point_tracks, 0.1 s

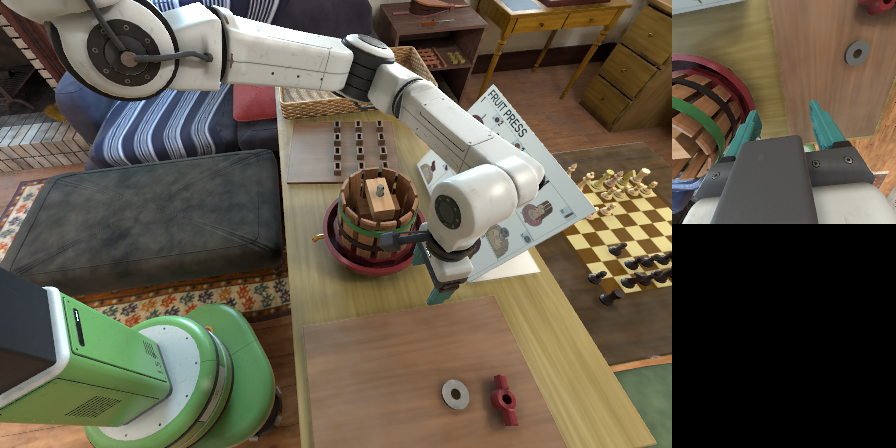R 170 102 559, 1 58 82, 19 80 -57, 70. Base. Camera 705, -1 -57 -82
0: (445.2, 244.2, 0.461)
1: (418.3, 256.9, 0.585)
2: (436.1, 301.0, 0.534)
base: (0.000, 0.000, 0.000)

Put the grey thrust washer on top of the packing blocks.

0: (463.2, 281.1, 0.446)
1: (432.5, 285.9, 0.570)
2: (450.2, 334.6, 0.518)
